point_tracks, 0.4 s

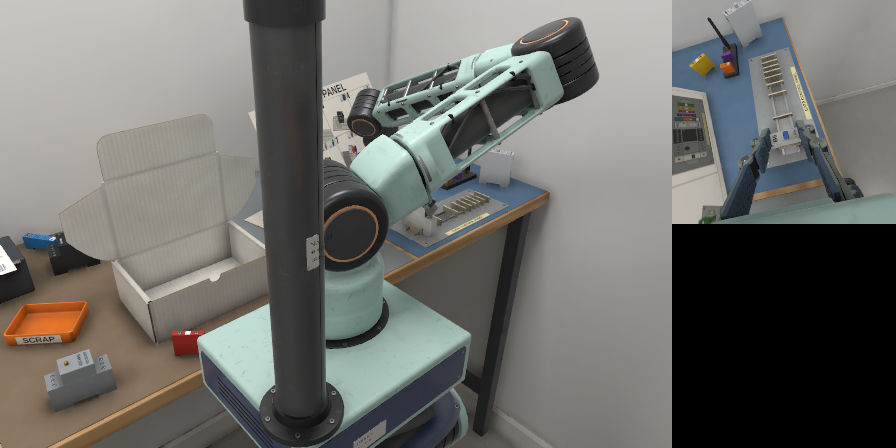R 182 -48 1198, 44 54 72, 64 37 -67, 44. Base. Camera 617, 0 -87 -49
0: (399.3, 167.0, 1.112)
1: (408.2, 195.9, 1.219)
2: (430.0, 206.1, 1.177)
base: (0.000, 0.000, 0.000)

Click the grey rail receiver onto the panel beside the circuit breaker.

0: (399.3, 166.9, 1.112)
1: (405.2, 194.5, 1.226)
2: (433.3, 207.6, 1.171)
